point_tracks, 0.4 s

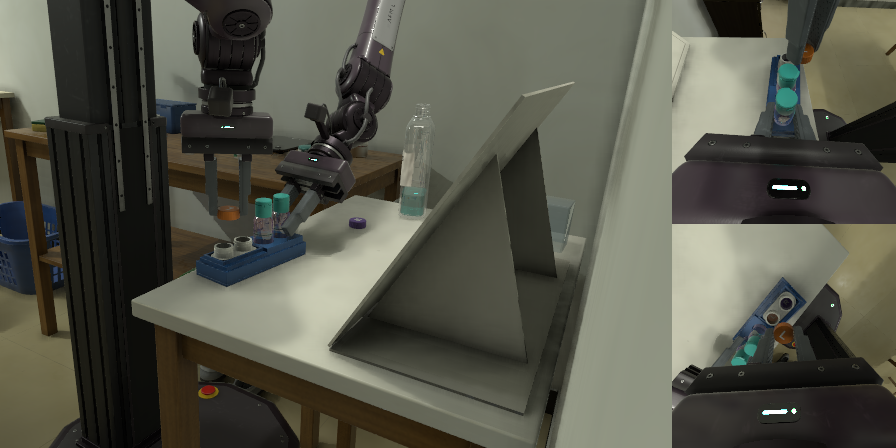R -143 -25 700, -5 95 31, -98 1 -20, 28. L -80 -1 765, -50 76 -42, -80 -23 55, 26. Base. Camera 289, 5 -95 -31
0: (226.5, 112.7, 0.663)
1: (245.8, 204.1, 0.705)
2: (209.0, 204.3, 0.695)
10: (322.5, 163.6, 0.815)
11: (268.5, 218.7, 0.778)
12: (292.1, 225.9, 0.752)
base: (0.000, 0.000, 0.000)

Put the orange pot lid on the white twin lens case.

0: (242.5, 131.1, 0.664)
1: (250.5, 221.6, 0.702)
2: (235.0, 221.7, 0.698)
10: (322.5, 163.8, 0.815)
11: (274.7, 220.8, 0.771)
12: (285.5, 224.1, 0.759)
